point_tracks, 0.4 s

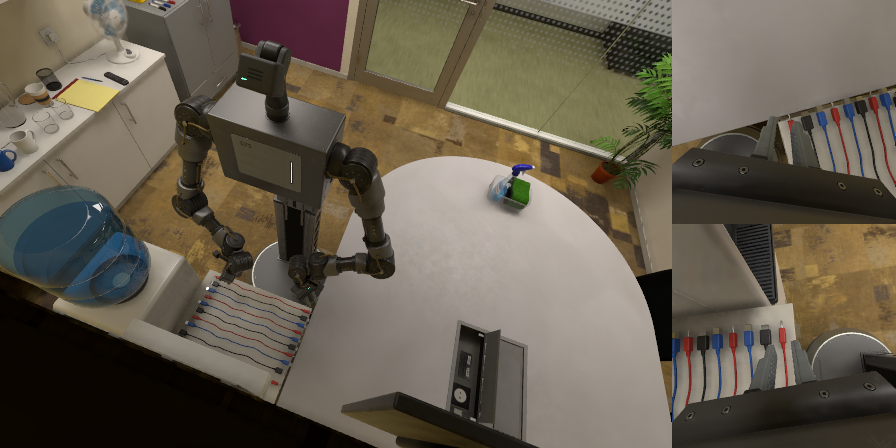R -481 215 1359, -57 34 75, 21 -82 53, 21. L -102 325 1320, 19 78 60, -72 53 -45, 21. Base. Camera 2128, 11 -52 -85
0: (232.0, 266.7, 1.269)
1: (220.8, 277.6, 1.348)
2: (224.7, 268.9, 1.370)
10: (303.0, 282.0, 1.247)
11: (306.7, 304.3, 1.310)
12: (314.0, 298.0, 1.329)
base: (0.000, 0.000, 0.000)

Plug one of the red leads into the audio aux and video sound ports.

0: (229.9, 270.4, 1.267)
1: (217.9, 279.2, 1.347)
2: (222.7, 270.7, 1.369)
10: (294.6, 287.8, 1.248)
11: (303.9, 307.9, 1.315)
12: (309.1, 299.8, 1.335)
base: (0.000, 0.000, -0.001)
